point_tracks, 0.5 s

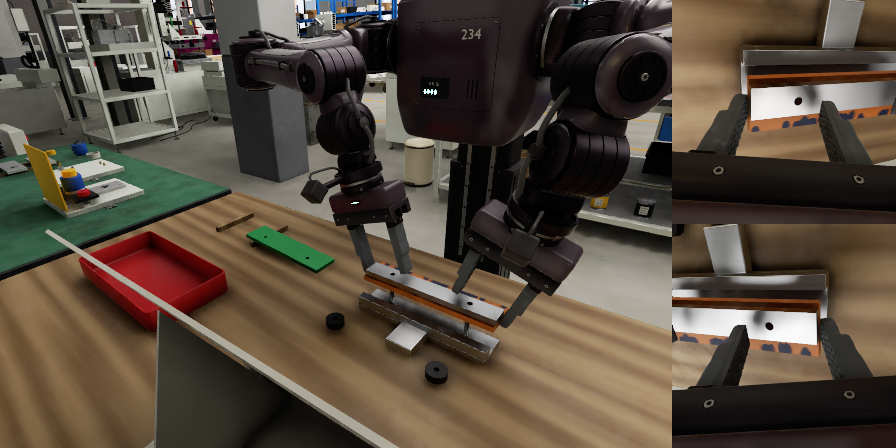R 75 60 604, 30 93 21, -69 6 72, 59. L 191 97 513, -20 77 61, -73 -53 43, 59. Base. Camera 1240, -5 -90 -43
0: (362.3, 187.5, 0.579)
1: (406.2, 263.2, 0.576)
2: (365.2, 262.6, 0.633)
10: (529.7, 227.7, 0.440)
11: (456.8, 280.3, 0.530)
12: (511.7, 318.2, 0.496)
base: (0.000, 0.000, 0.000)

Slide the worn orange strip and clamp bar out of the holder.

0: (389.0, 180.9, 0.594)
1: (432.5, 254.3, 0.590)
2: (390.7, 255.0, 0.647)
10: (556.4, 218.2, 0.456)
11: (480.9, 270.1, 0.547)
12: (534.4, 306.2, 0.513)
